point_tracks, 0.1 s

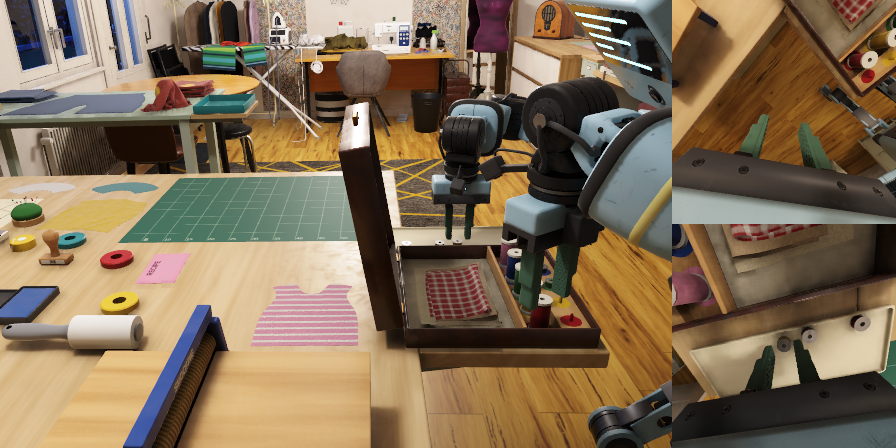R 254 18 1166, 4 91 41, -100 1 7, 27. L 245 79 656, 3 91 40, 88 -22 43, 42. Base. Camera 523, -3 -92 -40
0: (460.2, 177.1, 1.117)
1: (468.7, 231.5, 1.165)
2: (445.6, 231.7, 1.168)
10: (557.7, 194.3, 0.608)
11: (563.4, 283.1, 0.670)
12: (525.3, 297.6, 0.643)
base: (0.000, 0.000, 0.000)

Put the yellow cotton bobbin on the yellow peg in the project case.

0: (460.0, 179.5, 1.119)
1: (468.4, 233.6, 1.167)
2: (445.4, 233.9, 1.170)
10: (557.9, 194.5, 0.608)
11: (563.5, 283.2, 0.670)
12: (525.5, 297.8, 0.643)
